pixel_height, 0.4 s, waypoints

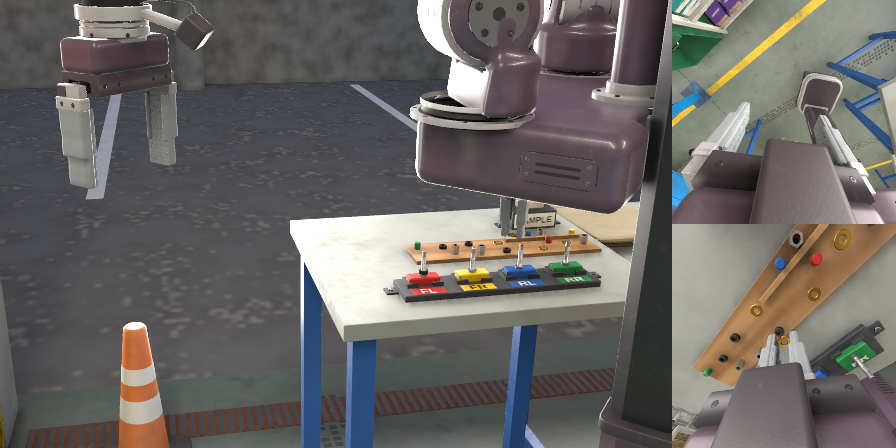R 345 507 1441, 1 100 1, 91 0 -41, 18. L -206 205 768, 0 100 0, 53 0 85, 94. Base. Camera 562, 0 33 94, 100 -1 0

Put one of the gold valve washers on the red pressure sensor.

R466225093499500500483 L122162357500500500500 B500500500
